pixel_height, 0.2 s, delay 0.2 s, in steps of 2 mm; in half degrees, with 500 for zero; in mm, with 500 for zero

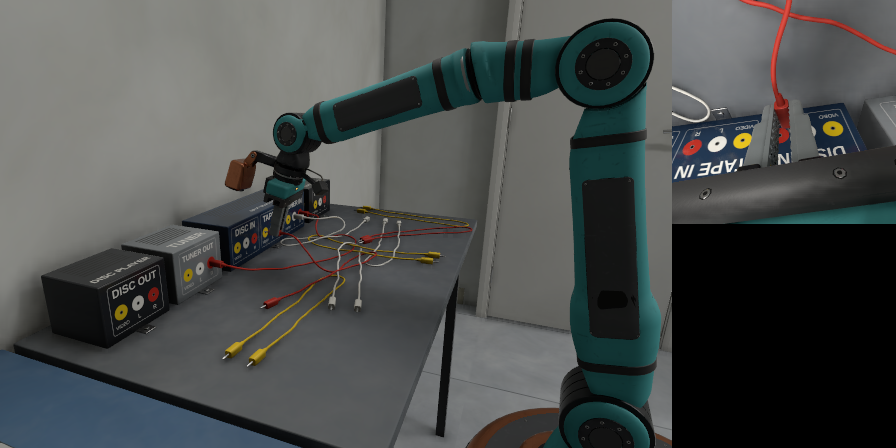R -133 314 977, -25 97 7, -29 -1 -96, 12. Camera 1198, 0 29 96, 100 -1 0

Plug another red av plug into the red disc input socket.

R269236429500510500488
